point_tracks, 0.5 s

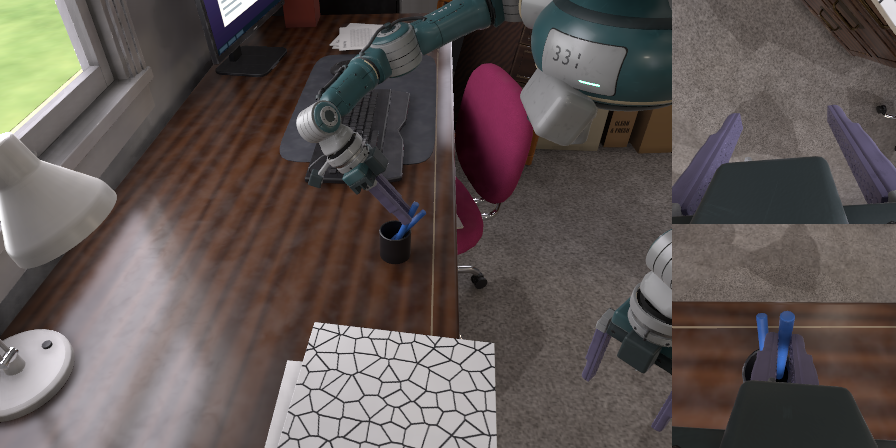R 124 -18 948, 67 66 35, -24 64 -73, 10. L 358 212 656, 7 76 64, -62 -47 63, 80. Camera 1486, -7 -76 -64
0: (360.6, 166.8, 0.906)
1: (405.3, 207.9, 0.959)
2: (402.8, 218.5, 0.937)
10: (654.0, 332.4, 0.579)
11: (586.5, 367.6, 0.687)
12: (664.2, 422.0, 0.625)

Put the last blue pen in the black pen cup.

0: (356.7, 175.9, 0.920)
1: (401.5, 213.3, 0.980)
2: (397.6, 229.5, 0.946)
10: (653.9, 332.4, 0.579)
11: (586.4, 367.6, 0.687)
12: (664.1, 422.0, 0.624)
